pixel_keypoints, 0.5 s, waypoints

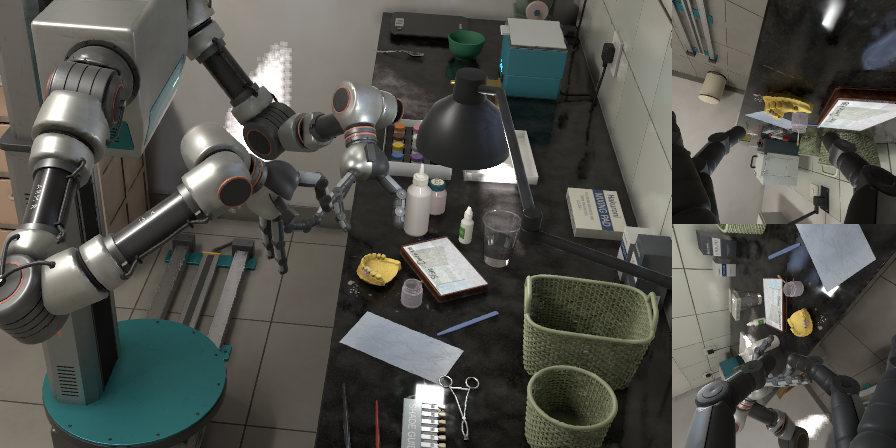R -29 -16 1465, 65 36 67, -60 79 15, 11, tips 0 -17 144, 23 102 129, 0 11 145, -23 102 129. L 65 -4 1650, 12 96 -26, 97 -5 25, 81, tips 0 51 145, 23 -103 129, 0 -48 147, -23 -103 129. Camera 1000, 4 -83 -56

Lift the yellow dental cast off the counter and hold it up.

R438440505495472505480497507t500499501i500501499m500506502r500501499 L529419499566509499510514499t500500501i500500500m500500500r500500500
